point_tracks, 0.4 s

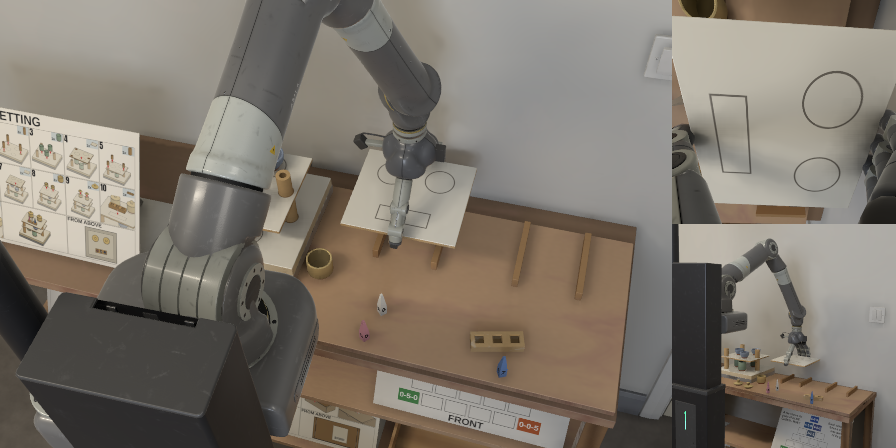R 143 -52 1526, 8 63 78, 30 -76 58, 152, tips 0 -112 163, 30 109 165, 0 109 166, -30 109 165. Camera 1302, -7 -63 -77
0: (408.9, 153.1, 1.432)
1: (397.8, 230.2, 1.476)
2: (419.7, 164.4, 1.576)
3: (0.000, -0.112, 0.163)
4: (0.030, 0.109, 0.165)
5: (0.000, 0.109, 0.166)
6: (-0.030, 0.109, 0.165)

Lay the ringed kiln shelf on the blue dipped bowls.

0: (368.8, 129.3, 1.407)
1: (358.6, 208.6, 1.449)
2: (383.3, 143.4, 1.550)
3: (0.000, -0.089, 0.175)
4: (0.030, 0.098, 0.171)
5: (0.000, 0.093, 0.174)
6: (-0.030, 0.100, 0.170)
